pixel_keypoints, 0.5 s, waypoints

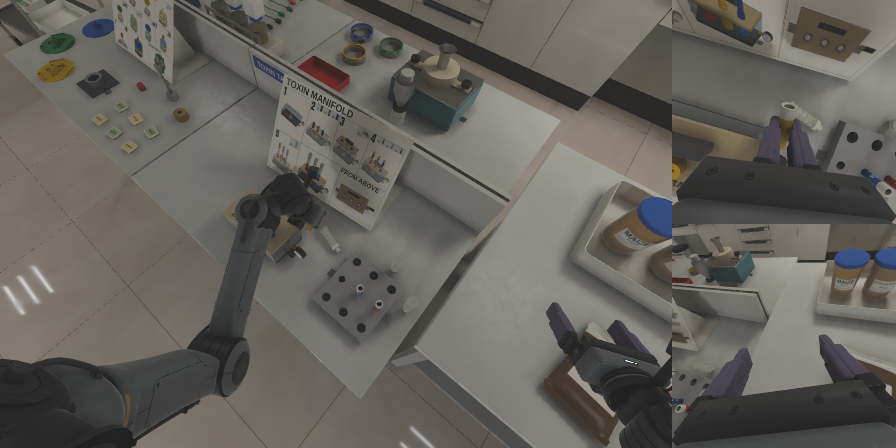R 441 172 538, 24 -43 87, 96 26 -14, 94. L -63 -10 832, 16 25 95, 85 46 -27, 15. Base. Head 29 63. Camera 836, 0 -46 -89

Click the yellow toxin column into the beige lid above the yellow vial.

R786732499 L425492470459480460453475457 E501500
